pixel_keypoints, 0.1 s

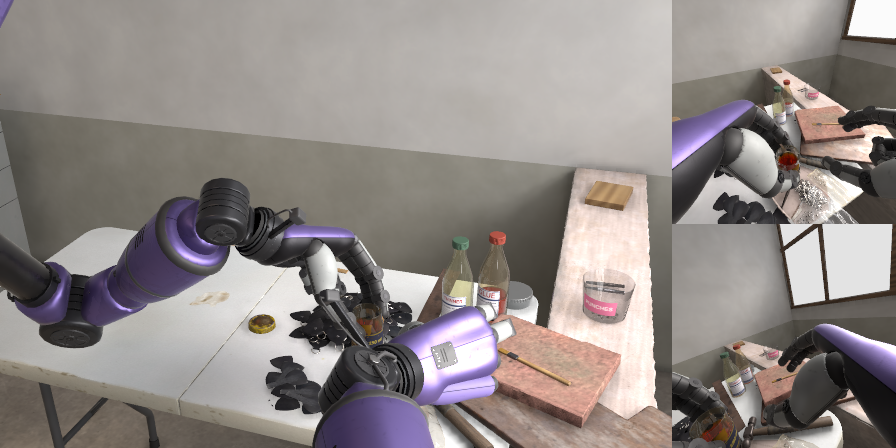R 186 198 1290, 8 18 98, 95 -31 -2, 95, tips 26 21 218, 42 143 220, 11 142 219, -18 70 116, -37 68 104. L 53 170 1355, 48 86 15, -47 40 -79, 45, tips 26 -43 218, 41 -114 219, 10 -115 219, -18 -76 98, -39 -73 89. Camera 935, -2 -90 -44

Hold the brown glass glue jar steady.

R596695478559690484628668479t500500500i500500500r500500500l501500500 L502553485527650487541631478t504469492i498516495m500513496r500499500l501500501
